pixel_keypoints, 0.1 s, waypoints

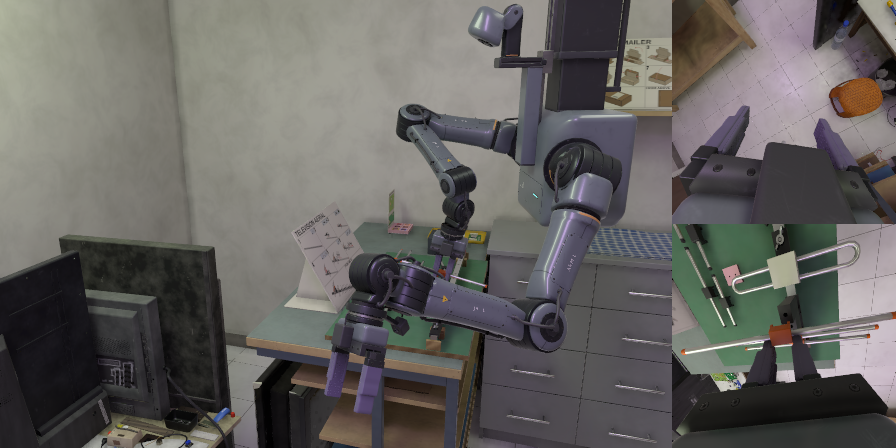R 307 148 1576, -16 93 35, 92 27 -30, 25. L 20 286 895, -22 97 -14, -46 3 89, 94. Base. Camera 769, -2 -96 -28

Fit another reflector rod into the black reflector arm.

R615526495602581491609583496 L526649501495742501528770501 B500499500
